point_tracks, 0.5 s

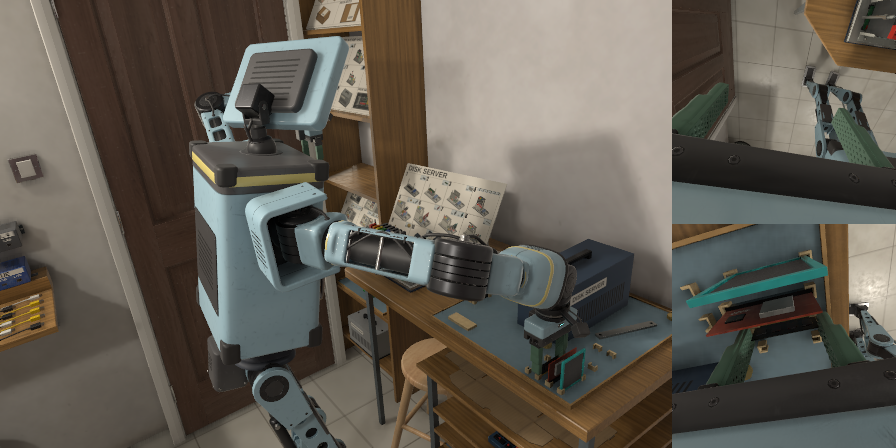R 469 301 1092, 12 92 38, -85 29 -43, 67. L -77 -221 1695, 12 92 39, 43 30 -85, 110. Base. Camera 791, -12 -92 -39
0: (550.1, 313.4, 1.046)
1: (560.5, 351.6, 1.110)
2: (534.3, 367.7, 1.073)
10: (307.8, 123.8, 1.649)
11: (320.2, 162.4, 1.640)
12: (305.4, 155.0, 1.751)
base: (0.000, 0.000, 0.000)

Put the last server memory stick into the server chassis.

0: (551.0, 298.9, 1.032)
1: (560.1, 339.3, 1.094)
2: (536.5, 353.5, 1.061)
